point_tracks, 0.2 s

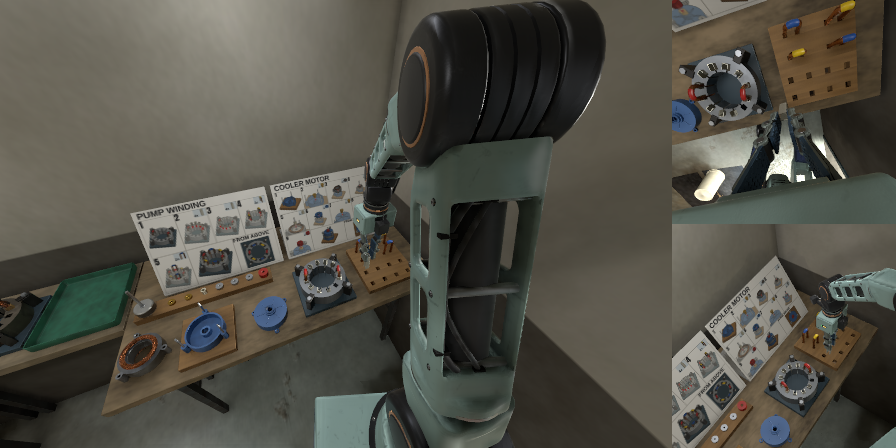R 101 92 693, 0 75 66, 92 -25 29, 13. Base. Camera 695, 0 -74 -67
0: (371.9, 223.9, 0.614)
1: (362.8, 254.4, 0.689)
2: (372.3, 251.2, 0.698)
base: (0.000, 0.000, 0.000)

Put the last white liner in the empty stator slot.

0: (353.2, 228.5, 0.601)
1: (346.4, 257.1, 0.682)
2: (355.2, 257.7, 0.680)
